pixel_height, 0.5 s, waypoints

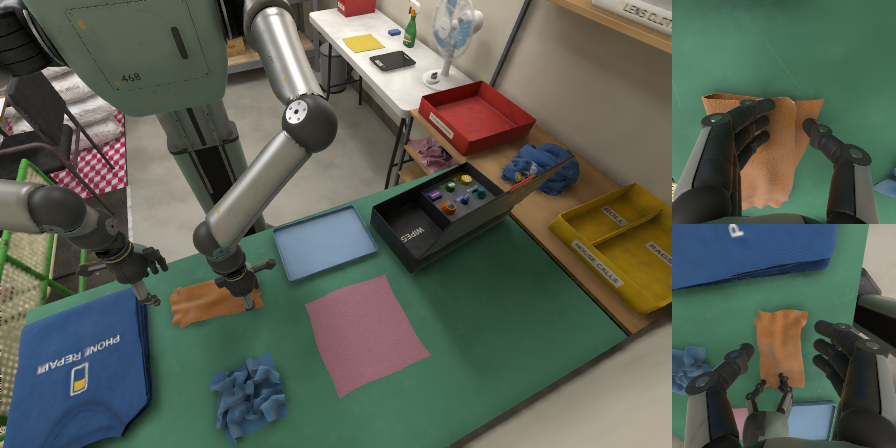R -441 683 318, 1 100 0, -36 1 93, 69, tips 0 -45 145, 23 42 147, 0 42 147, -23 42 147. L -241 800 344, -1 100 4, 36 4 -93, 38, tips 0 31 145, 23 -19 145, 0 -25 149, -23 -24 149. Base. Camera 820, 0 81 59, 100 0 0

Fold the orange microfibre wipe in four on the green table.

R153284137500500500501t500500500i500500500m500500500r500500500 L248293018500500500484t500500499i500509499m500506499r500510498 B500500500
